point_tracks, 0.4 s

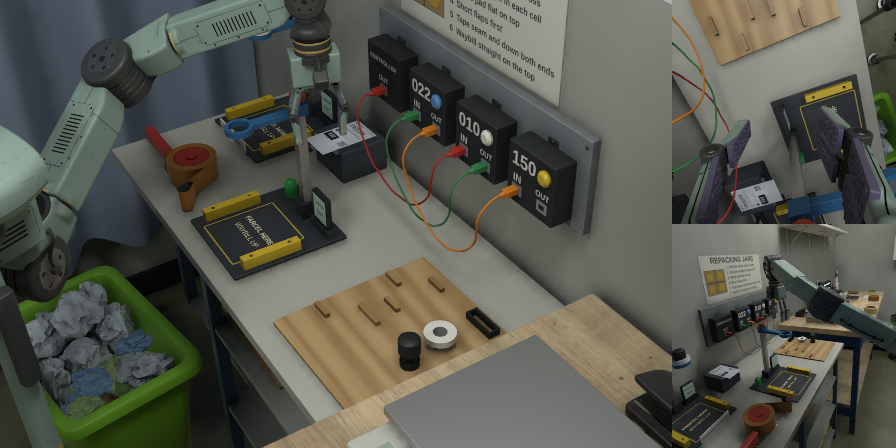R -28 -168 1719, 7 83 56, -98 15 -10, 66. Camera 1165, -6 -80 -60
0: (313.4, 64.3, 1.652)
1: (343.3, 123.8, 1.723)
2: (294.7, 130.8, 1.714)

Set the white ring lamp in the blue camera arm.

0: (330.4, 111.8, 1.616)
1: (357.9, 165.0, 1.701)
2: (318.6, 184.6, 1.660)
